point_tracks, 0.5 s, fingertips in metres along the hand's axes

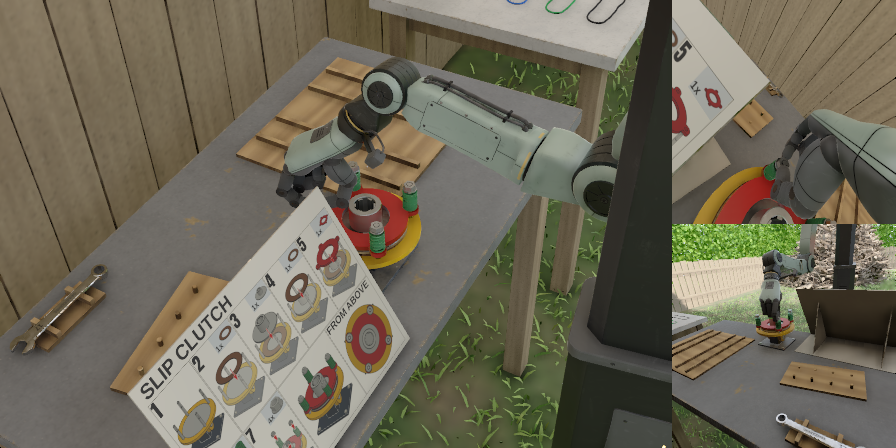R -29 -28 1490, 7 73 69, -98 -8 17, 4, tips 23 39 128, 25 72 131, 8 54 77, -13 51 68. Base. Camera 1149, -6 -72 -69
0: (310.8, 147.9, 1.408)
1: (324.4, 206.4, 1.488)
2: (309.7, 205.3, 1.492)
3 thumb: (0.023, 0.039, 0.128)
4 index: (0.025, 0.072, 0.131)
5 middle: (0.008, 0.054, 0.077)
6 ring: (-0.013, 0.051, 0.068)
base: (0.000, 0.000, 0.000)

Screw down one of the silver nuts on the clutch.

0: (312.7, 148.6, 1.407)
1: (323.0, 208.9, 1.484)
2: (314.3, 203.5, 1.495)
3 thumb: (0.024, 0.051, 0.122)
4 index: (0.027, 0.058, 0.123)
5 middle: (0.008, 0.053, 0.077)
